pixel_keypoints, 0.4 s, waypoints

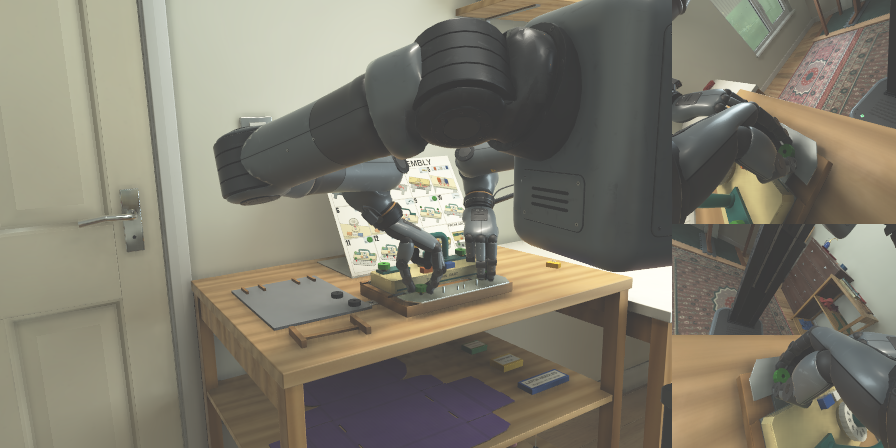R 317 99 1089, 6 98 18, -29 19 -94, 17, tips 16 28 123, 25 62 125, 6 62 124, -14 43 57. L 165 119 1013, 4 98 19, -100 4 1, 17, tips 18 -29 123, 25 -64 126, 6 -62 125, -14 -43 57. Base. Camera 356, -4 -98 -18

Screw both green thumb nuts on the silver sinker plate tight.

R649486500653569488644572512t503518495i499489496m500493497r500500500 L581501502578588509586592493t500486496i499509497m500506498r500500500 B500500500
